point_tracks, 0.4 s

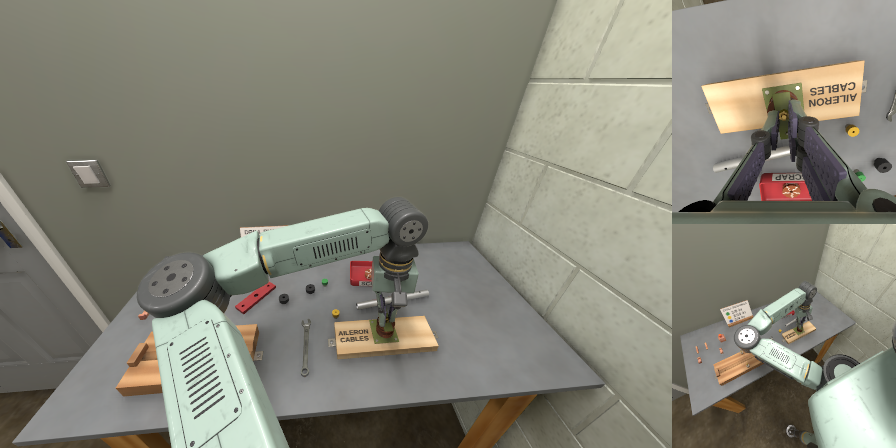R 117 206 555, 0 86 51, -100 -3 6, 10. Base. Camera 548, 0 -86 -51
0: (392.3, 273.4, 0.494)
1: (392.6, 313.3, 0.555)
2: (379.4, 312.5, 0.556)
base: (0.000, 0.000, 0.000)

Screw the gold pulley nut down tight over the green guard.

0: (394.5, 274.2, 0.492)
1: (391.1, 316.6, 0.547)
2: (384.5, 310.8, 0.561)
